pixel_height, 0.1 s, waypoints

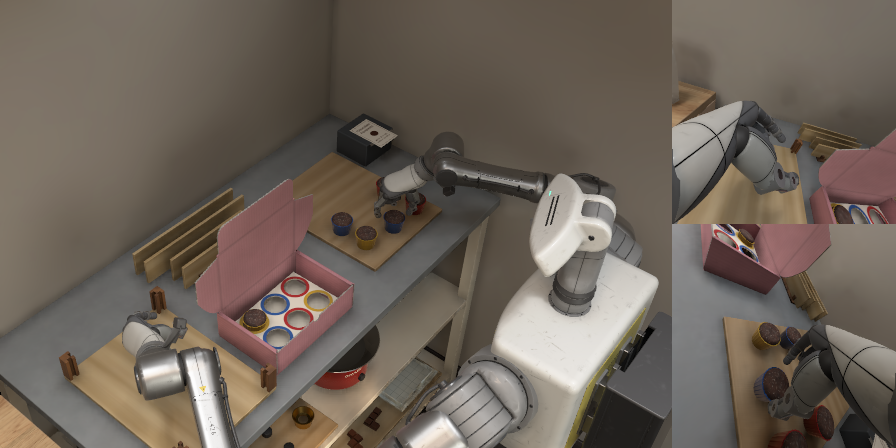R 198 1432 1631, -2 99 17, -99 0 -11, 41, tips 12 12 134, 16 90 135, 7 47 80, -11 43 71. L -290 1291 1125, 33 56 76, 91 1 -41, 34, tips 13 -16 134, 16 -85 136, 6 -47 80, -11 -44 72. Base. Camera 1501, 2 67 74, 100 -4 0

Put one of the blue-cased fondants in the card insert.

R393217051500500500501t499499500i500501500m500500500r500500499 L166321211500501500501t500500500i500500500m500500499r500501500 B499500500
